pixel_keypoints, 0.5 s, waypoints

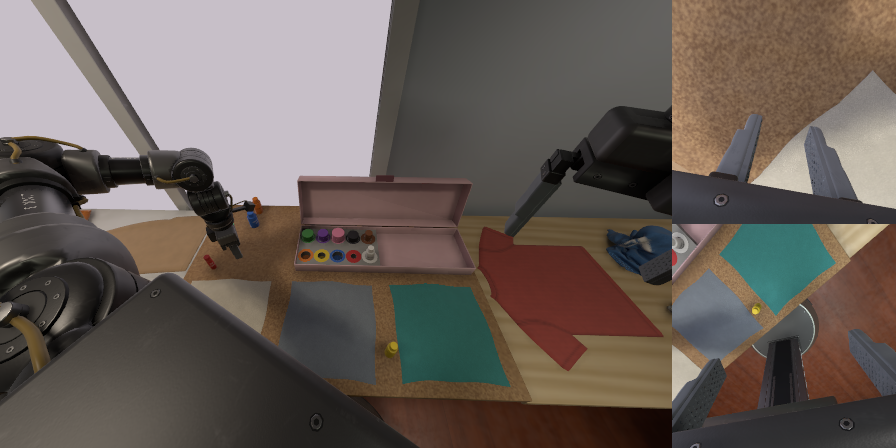R 255 22 233, 0 68 73, 87 37 -34, 110. L -311 80 701, 0 68 73, 48 64 -60, 40. Base. Head 30 47. Camera 1465, 0 -68 -73

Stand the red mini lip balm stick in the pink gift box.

R875360500 L352503506371554502368530509 B500500500 E500501
